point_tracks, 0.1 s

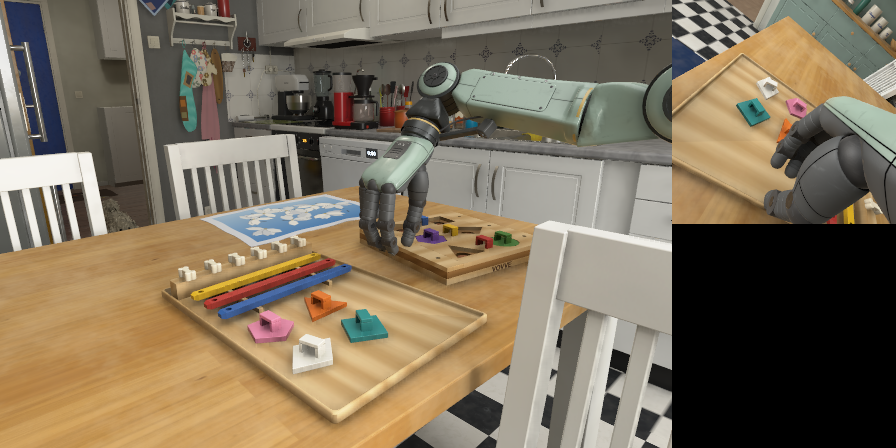R 99 25 731, 2 96 29, -78 20 -60, 25, tips 20 34 149, 31 78 150, 8 78 150, -13 49 80. Camera 321, -2 -96 -28
0: (397.6, 164.7, 0.696)
1: (405.9, 235.5, 0.744)
2: (386.5, 241.6, 0.717)
3: (0.020, 0.034, 0.149)
4: (0.031, 0.078, 0.150)
5: (0.008, 0.078, 0.150)
6: (-0.013, 0.049, 0.080)

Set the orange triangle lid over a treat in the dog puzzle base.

0: (371.0, 168.6, 0.672)
1: (380.9, 241.9, 0.719)
2: (360.4, 248.3, 0.691)
5: (0.009, 0.079, 0.150)
6: (-0.013, 0.049, 0.079)
